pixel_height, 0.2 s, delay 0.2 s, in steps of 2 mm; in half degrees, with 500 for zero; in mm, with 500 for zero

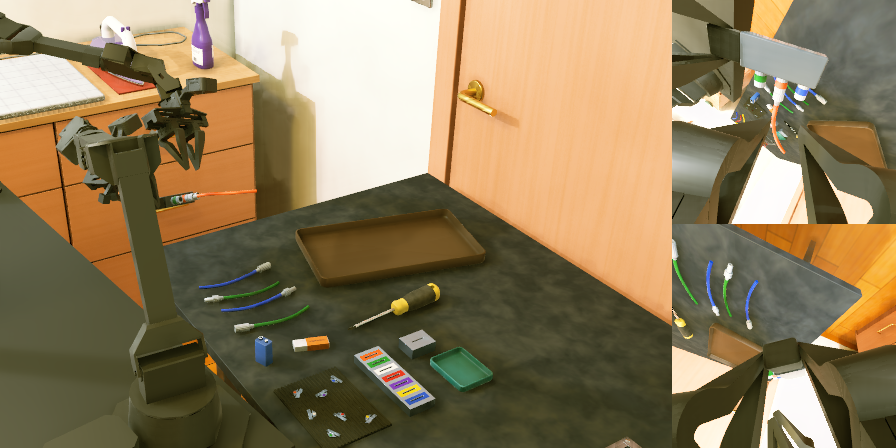R -331 788 1465, 50 81 29, -84 37 40, 27. L -262 745 1549, 39 69 -61, 53 37 76, 27. Camera 1751, 1 49 87, 100 -2 0

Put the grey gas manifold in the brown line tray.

R165202480503492504490 L180123531500499501500
